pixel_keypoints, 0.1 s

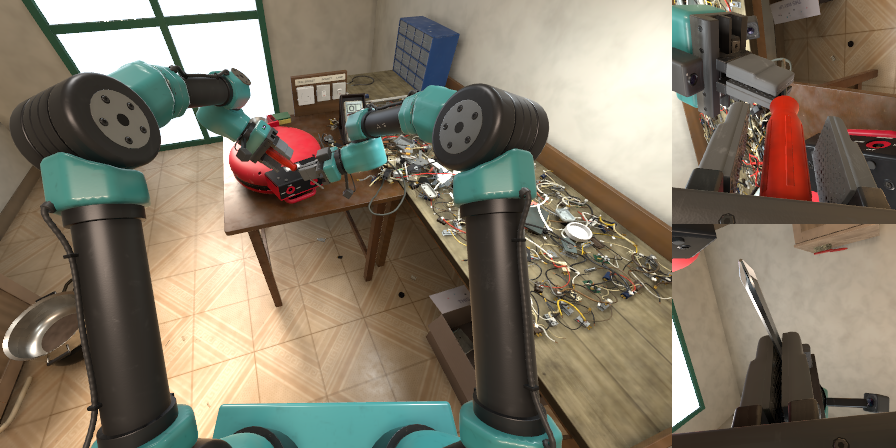R -87 -147 794, -92 20 34, -8 75 -66, 3. L -148 -179 766, 75 50 44, -66 45 60, 48. Camera 739, 0 -66 -75

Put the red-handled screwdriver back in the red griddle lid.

R508405500470419496468424503 L401354488434407489447384489
